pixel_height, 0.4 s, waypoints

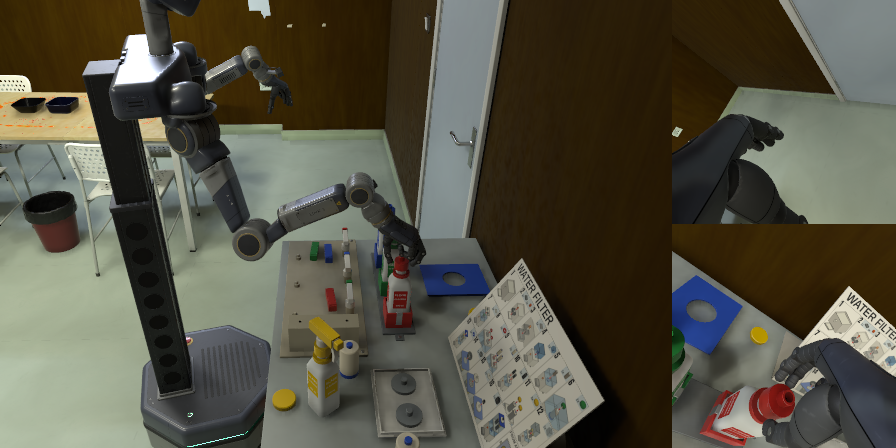R 171 780 1070, 0 100 -1, 100 0 -7, 43, tips 15 18 125, 24 75 125, 7 76 126, -10 41 65, -22 39 60. L -218 673 1932, 0 100 0, -59 0 -81, 96, tips 15 12 123, 21 -106 124, 4 -106 125, -13 -107 122, -28 -104 102. Base. Camera 986, 0 53 85, 100 0 0

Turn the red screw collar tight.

R401259205500402500499t500500500i500500500m500500500r500499501l500500500 L279106313500500500500 B500500500
